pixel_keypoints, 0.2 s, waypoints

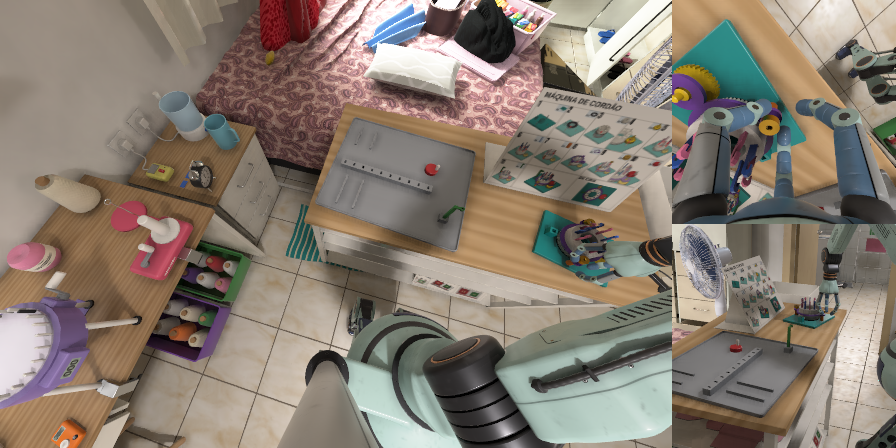R 710 121 641, 0 36 93, -100 -1 0, 33, tips 0 -25 147, 21 12 147, -21 12 146. Base. Camera 704, 0 -36 -93

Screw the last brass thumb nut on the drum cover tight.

R799554493754568494739567494t500500500i499500500m500500500 B500500500
